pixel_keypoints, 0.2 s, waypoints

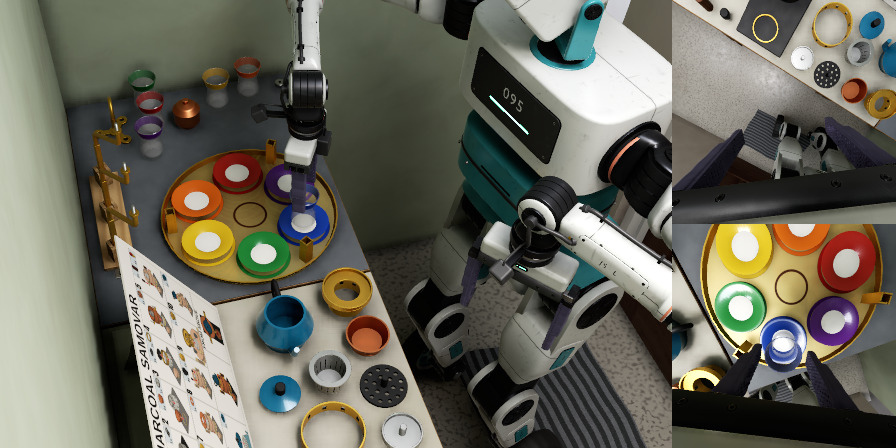R -61 -63 1681, -5 64 76, 22 -74 63, 70. L 261 143 1331, -5 65 76, -83 -45 32, 128. Base. Camera 1352, 5 -64 -76

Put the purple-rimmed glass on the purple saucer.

R459367495450458496463409496 B500500500
